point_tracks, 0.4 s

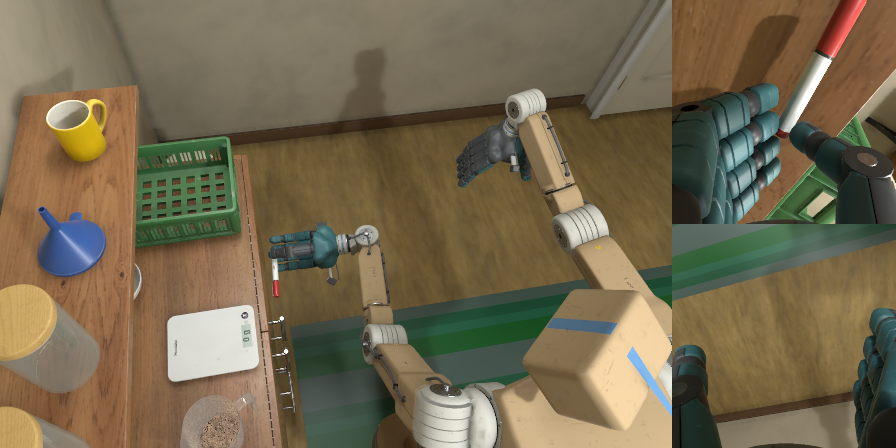R 463 -153 1482, -3 52 85, -100 -8 2, 156, tips 0 -96 181, 43 93 184, 14 93 184, -14 93 184, -43 93 184. L -169 88 1504, -99 15 7, -8 -4 -100, 9, tips 0 19 180, 43 -16 184, 14 -16 184, -14 -16 184, -43 -16 184. Camera 2039, 4 -53 -84
0: (506.2, 143.6, 1.380)
1: (523.7, 172.9, 1.480)
2: (463.2, 168.3, 1.483)
3: (0.000, -0.096, 0.181)
4: (0.043, 0.093, 0.184)
5: (0.014, 0.093, 0.184)
6: (-0.014, 0.093, 0.184)
7: (-0.043, 0.093, 0.184)
10: (317.7, 246.8, 1.496)
11: (277.0, 252.6, 1.490)
12: (278.9, 252.5, 1.519)
13: (0.000, 0.019, 0.180)
14: (0.043, -0.016, 0.184)
15: (0.014, -0.016, 0.184)
16: (-0.014, -0.016, 0.184)
17: (-0.043, -0.016, 0.184)

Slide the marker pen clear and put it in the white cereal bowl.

0: (506.3, 143.6, 1.379)
1: (523.7, 172.9, 1.480)
2: (463.2, 168.3, 1.483)
10: (317.5, 219.4, 1.423)
11: (275.6, 227.5, 1.429)
12: (277.1, 226.1, 1.448)
13: (0.000, 0.015, 0.179)
14: (0.043, -0.013, 0.183)
15: (0.014, -0.014, 0.183)
16: (-0.014, -0.013, 0.183)
17: (-0.043, -0.013, 0.183)
